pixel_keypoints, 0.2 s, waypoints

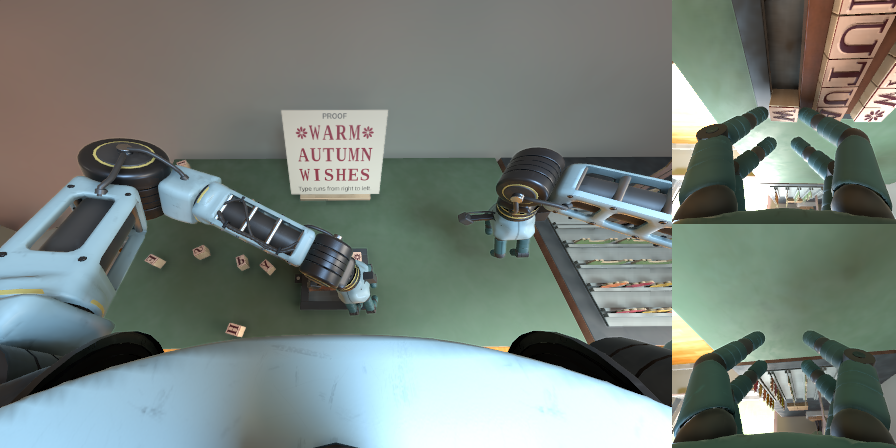R 381 38 516, 39 49 78, 12 -87 49, 39, tips 18 -27 131, 19 27 131, -19 28 131, -19 -27 131. L 71 160 527, 39 47 80, 0 -86 50, 30, tips 18 22 130, 19 -24 131, -19 -16 129, -19 16 129. Base. Head 0 60. Camera 585, 0 -50 -87

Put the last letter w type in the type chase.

R675482501666543497660504504t500500500i500501500m500500500r500500500 L511577486528581492530618484t500503501i500500500m500500500r500500500 B500500500 E501500
